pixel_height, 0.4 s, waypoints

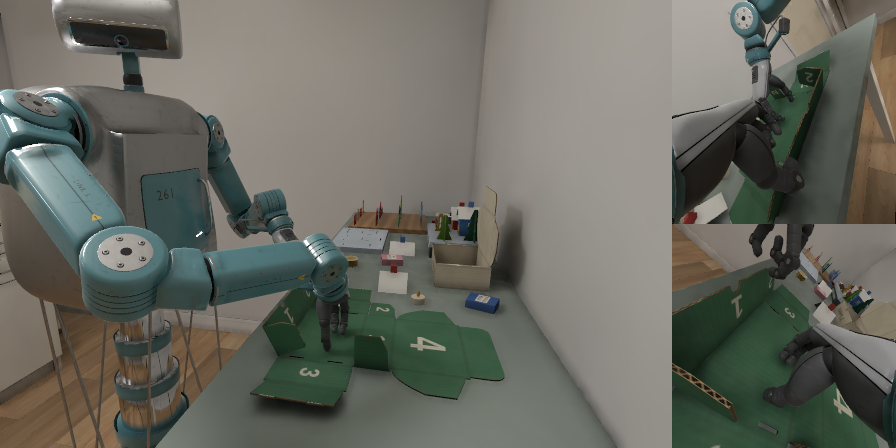R -4 390 683, 0 100 0, 30 0 95, 51, tips 15 14 125, 21 80 125, 4 80 126. L -99 343 823, 8 99 -11, -62 13 78, 27, tips 16 -18 107, 16 -76 108, 6 -43 74. Base. Camera 412, 0 23 97, 100 -1 0

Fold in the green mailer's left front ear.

R331343001500500500499t500500499i500500500m500500499 L301298041499493499501t500501500i500500500m500500499 B500500500
